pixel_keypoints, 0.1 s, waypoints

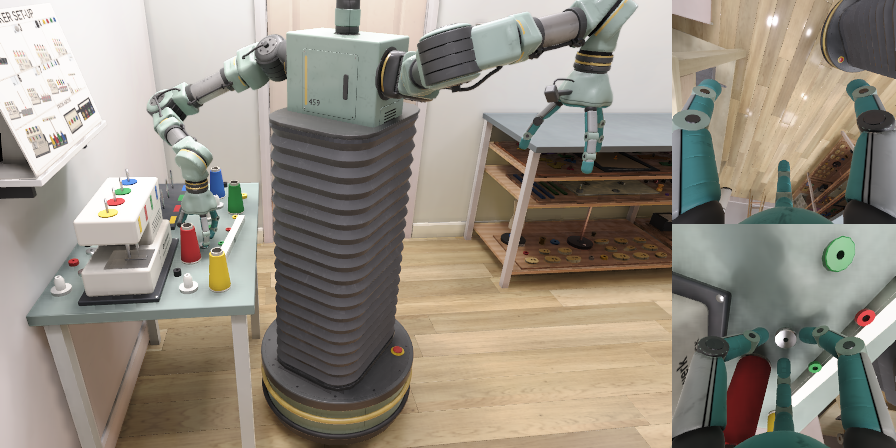R -379 40 1353, -3 89 46, 100 5 -2, 41, tips 0 -28 146, 25 14 147, -25 14 147. L 447 -140 914, -3 89 46, -85 -27 46, 142, tips 0 82 147, 71 -41 147, -71 -41 147. Base. Camera 698, 3 -89 -46

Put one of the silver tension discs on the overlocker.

R364467503356523503380525503t500500500i500500499m500500499 L747295500687378500777403500 B500500500
